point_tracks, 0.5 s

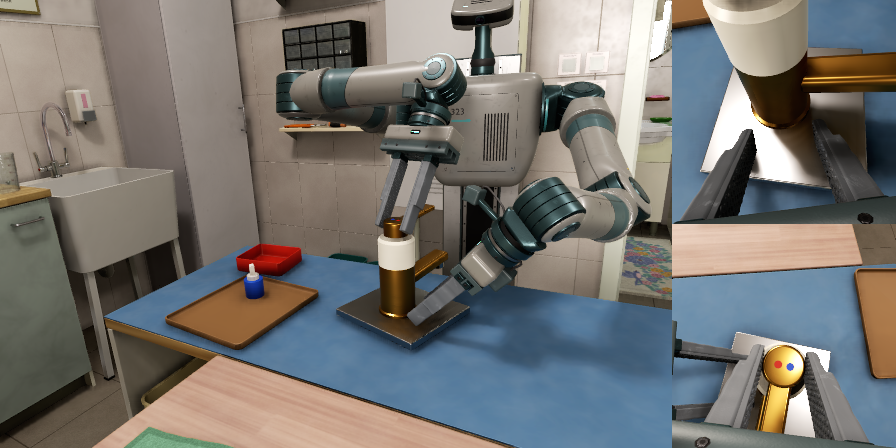R 97 -2 750, -32 94 -11, -71 -17 68, 40. L 150 140 765, -52 61 59, 56 -28 78, 57. Base. Camera 400, -6 -95 -30
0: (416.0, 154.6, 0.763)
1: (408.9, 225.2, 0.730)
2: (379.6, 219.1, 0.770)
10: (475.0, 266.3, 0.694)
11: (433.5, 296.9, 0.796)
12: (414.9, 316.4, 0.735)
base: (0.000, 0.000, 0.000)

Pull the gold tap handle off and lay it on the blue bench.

0: (413.2, 129.7, 0.750)
1: (404.5, 199.8, 0.719)
2: (379.3, 196.1, 0.753)
10: (472.9, 274.6, 0.701)
11: (432.8, 304.8, 0.801)
12: (414.2, 324.8, 0.741)
